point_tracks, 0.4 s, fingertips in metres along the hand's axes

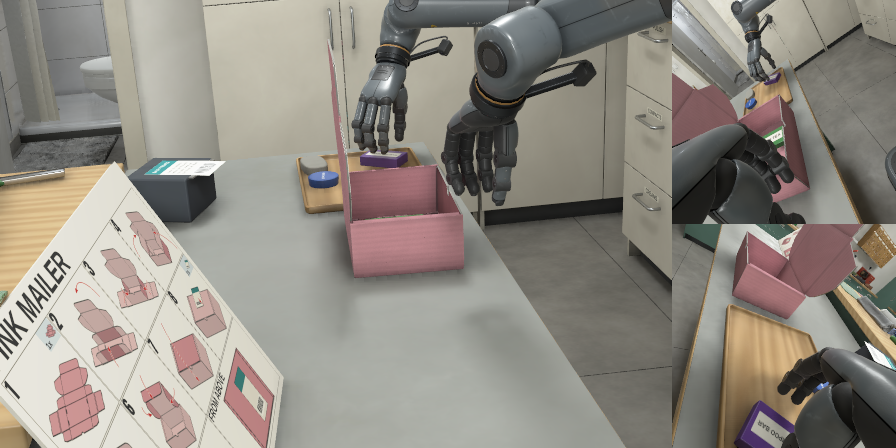R 96 -154 1807, 6 94 33, -48 32 -82, 66, tips 17 5 124, 27 88 125, 6 89 124, -16 88 121. L 194 -46 1251, 7 94 34, 31 31 -90, 31, tips 17 -23 124, 26 -71 124, 6 -71 124, -15 -71 121. Base. Camera 1321, -7 -94 -35
0: (385.6, 72.9, 1.767)
1: (398.4, 132.6, 1.842)
2: (377.5, 144.4, 1.772)
3 thumb: (0.017, 0.005, 0.124)
4 index: (0.027, 0.088, 0.125)
5 middle: (0.006, 0.089, 0.124)
6 ring: (-0.016, 0.088, 0.121)
10: (486.9, 92.6, 1.210)
11: (498.2, 191.9, 1.228)
12: (480.1, 180.8, 1.274)
13 thumb: (0.017, -0.023, 0.124)
14 index: (0.026, -0.071, 0.124)
15 middle: (0.006, -0.071, 0.124)
16 ring: (-0.015, -0.071, 0.121)
base: (0.000, 0.000, 0.000)

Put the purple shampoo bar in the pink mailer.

0: (385.9, 88.0, 1.778)
1: (398.6, 146.7, 1.854)
2: (377.6, 159.1, 1.783)
4 index: (0.027, 0.087, 0.125)
10: (487.2, 92.7, 1.210)
11: (498.5, 192.0, 1.228)
12: (480.3, 180.8, 1.274)
14 index: (0.025, -0.071, 0.124)
16 ring: (-0.014, -0.071, 0.121)
